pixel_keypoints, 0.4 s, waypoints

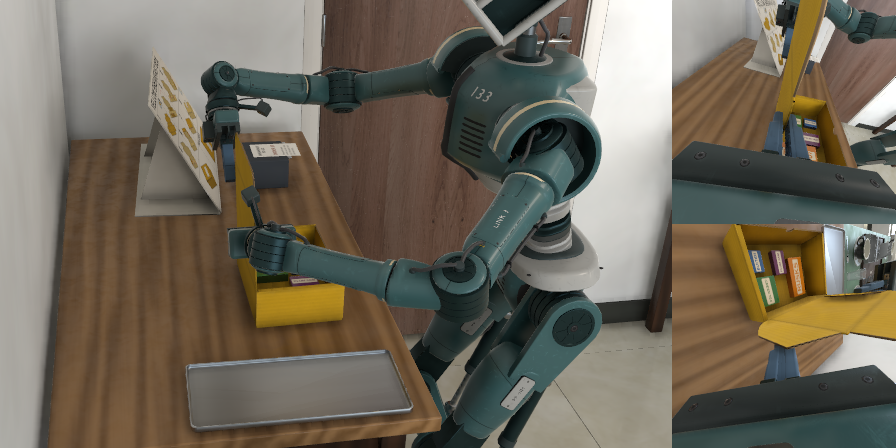R -213 -97 1915, 13 96 -23, 21 -25 -94, 0. L -145 17 1694, -21 -12 97, 98 -7 20, 6. Base. Camera 976, 4 -89 -46

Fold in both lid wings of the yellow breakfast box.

R412351490417437490418432490 L427528500423513500412514500 B500500500
